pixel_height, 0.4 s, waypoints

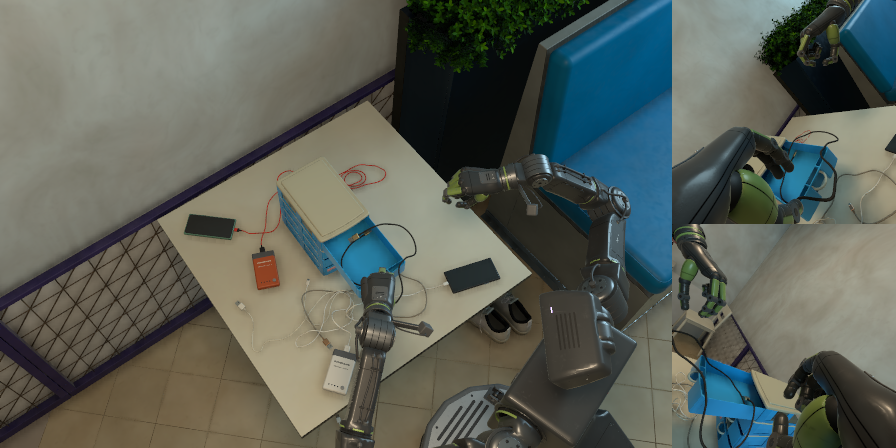R 252 1478 916, -58 81 -4, -81 -58 -7, 8, tips 18 31 106, 18 64 107, 6 43 74, -10 40 66, -21 39 59. L 80 1496 685, 2 94 34, -7 34 -94, 30, tips 15 -24 124, 24 -69 126, 6 -70 126, -10 -40 66, -22 -39 60. Base. Camera 1812, -2 86 50, 100 2 0

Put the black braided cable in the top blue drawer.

R450203334t500500500i500500500m500500500r500500500l500500499 L390293303501504500500t500499500i500500500m501500500r500501499l500501500 B500500500
